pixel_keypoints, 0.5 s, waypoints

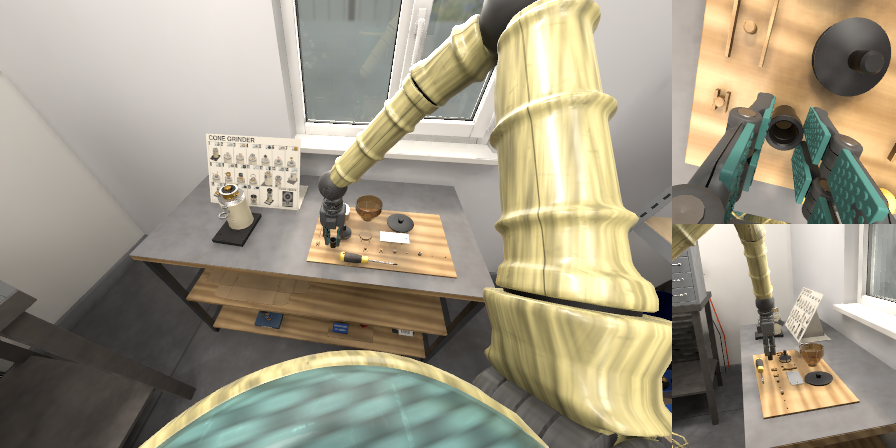R -11 50 819, -1 71 71, 99 10 -9, 26. Camera 666, 0 -71 -70

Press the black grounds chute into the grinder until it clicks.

R496478486491514487501516488
